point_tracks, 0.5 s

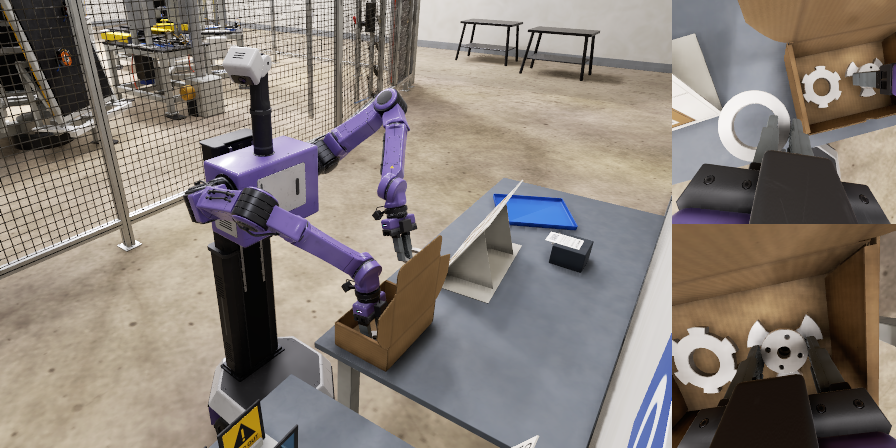R 109 313 1367, 16 92 36, -62 38 -69, 57. L 210 97 1491, 20 97 12, -87 23 -43, 17. Base. Camera 1733, 0 -88 -47
0: (367.9, 297.7, 1.324)
1: (381.4, 327.6, 1.394)
2: (366.0, 342.3, 1.340)
10: (396.5, 216.6, 1.476)
11: (398.8, 256.5, 1.483)
12: (408.6, 253.3, 1.499)
base: (0.000, 0.000, 0.000)

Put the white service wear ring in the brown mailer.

0: (367.5, 298.4, 1.325)
1: (382.1, 327.3, 1.398)
2: (364.5, 344.1, 1.338)
10: (396.5, 216.5, 1.476)
11: (401.0, 255.7, 1.486)
12: (406.4, 254.0, 1.495)
